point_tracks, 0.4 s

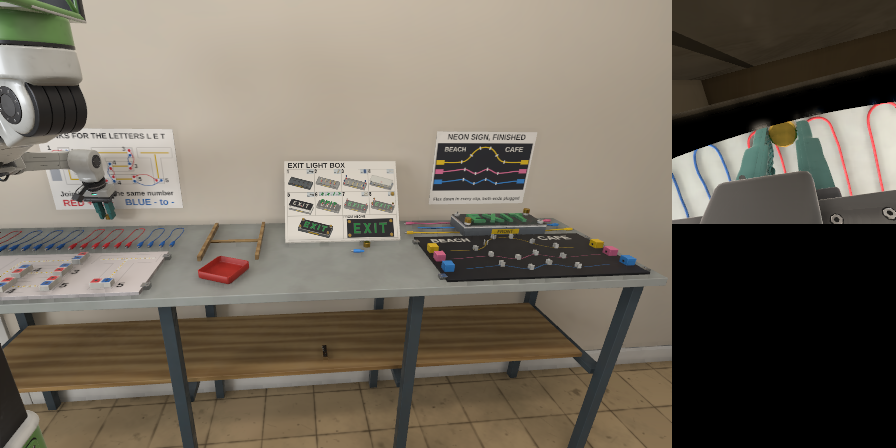R -853 -34 1361, -5 80 60, 100 2 6, 24. Base. Camera 537, 2 -93 -36
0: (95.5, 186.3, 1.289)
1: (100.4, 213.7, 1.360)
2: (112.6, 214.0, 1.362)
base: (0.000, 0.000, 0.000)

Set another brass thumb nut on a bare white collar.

0: (98.0, 171.9, 1.260)
1: (104.6, 201.0, 1.329)
2: (110.7, 200.9, 1.333)
